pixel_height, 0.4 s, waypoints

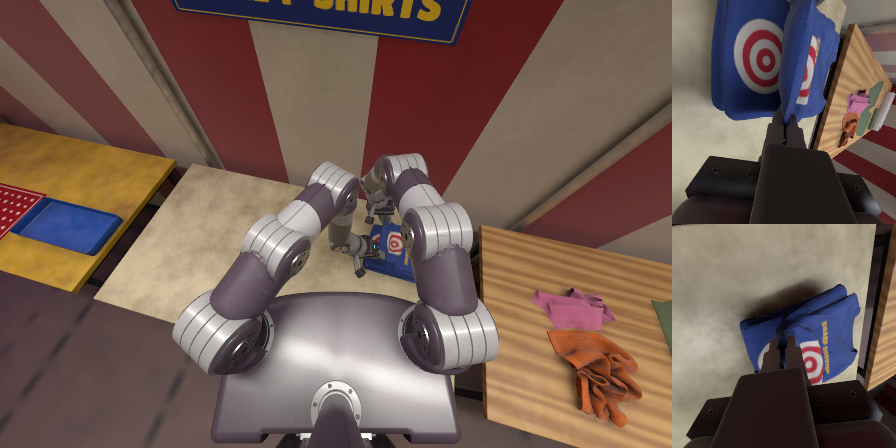R 196 835 493, 36 93 -9, 90 -37 -25, 10. L 159 836 346, 67 74 7, 73 -65 -18, 8. Base. Head 0 60. Camera 967, 0 87 50, 100 0 0

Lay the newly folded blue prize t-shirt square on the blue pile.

R382221119500500498497 L376256119500500500497 B500500500
